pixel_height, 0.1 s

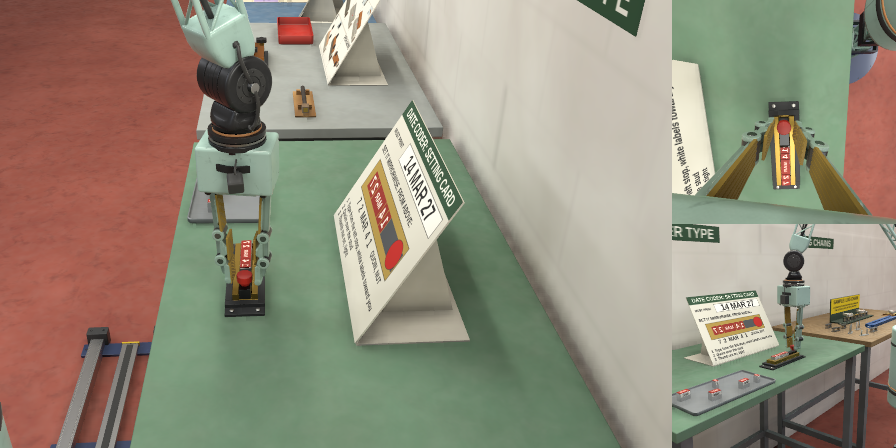R -142 688 1011, 0 100 0, -100 0 9, 37. Camera 758, 1 51 86, 100 -2 0

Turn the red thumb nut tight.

R243267070500459500500
